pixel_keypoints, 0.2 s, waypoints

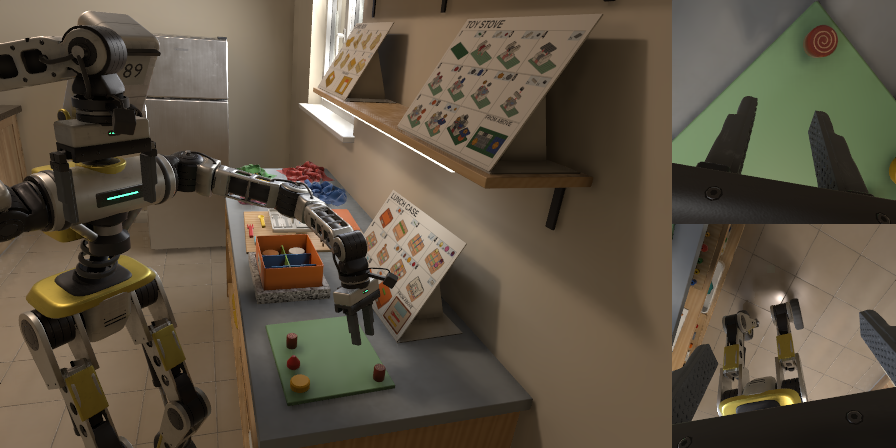R -326 -31 675, -7 93 37, -57 27 -78, 110. L 61 250 1045, 14 97 20, -62 24 -75, 41. Base. Camera 697, 7 -93 -37

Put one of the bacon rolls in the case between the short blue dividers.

R268344500317453500233484500 L530609468531695464546677465 B500500500
